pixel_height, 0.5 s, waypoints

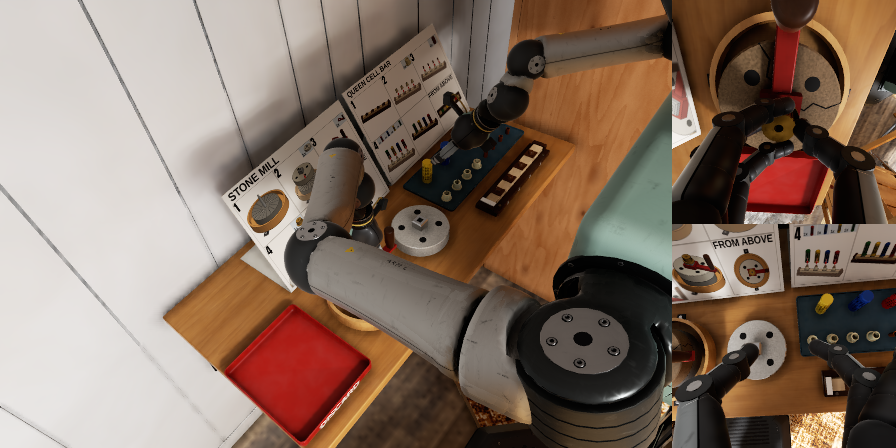R 152 799 907, -43 82 38, 66 0 75, 49, tips 0 -34 145, 23 103 129, 0 32 147, -23 103 129. L -50 908 683, 1 100 0, 77 -1 -64, 25, tips 0 17 144, 23 0 144, 0 -26 147, -23 4 141. Base. Camera 1038, -10 74 66, 99 13 0

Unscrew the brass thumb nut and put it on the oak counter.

R444150239500500500499t500500500i500499500m500500500r500499500 L364261130500503500502t500501500i500498500m500499500r500498500 B500500500
